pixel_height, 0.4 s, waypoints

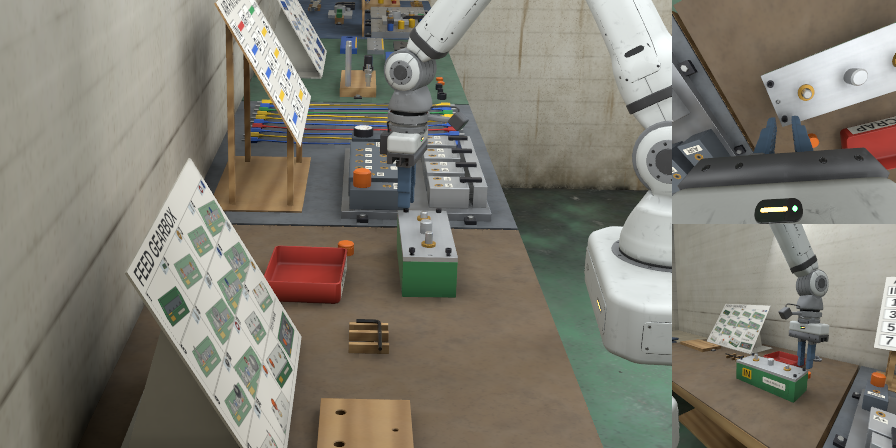R 127 581 1829, 0 100 0, -28 0 -96, 22. Base. Camera 672, 0 33 95, 100 -1 0

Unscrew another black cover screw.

R405204080 B500500500
